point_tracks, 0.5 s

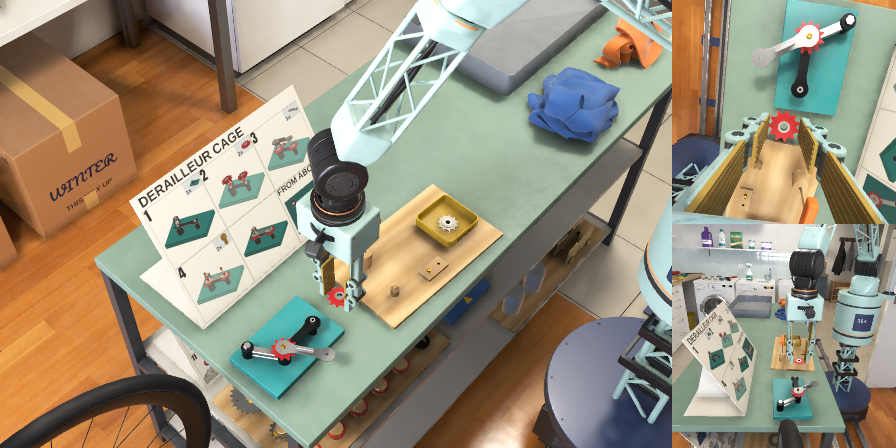R 6 123 1558, 1 64 77, -76 -49 42, 45. Camera 1385, 1 -64 -77
0: (337.8, 249.7, 1.465)
1: (352.0, 298.9, 1.544)
2: (325.0, 280.3, 1.572)

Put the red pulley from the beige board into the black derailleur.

0: (310.5, 269.3, 1.461)
1: (322.8, 316.8, 1.541)
2: (299.9, 300.4, 1.564)
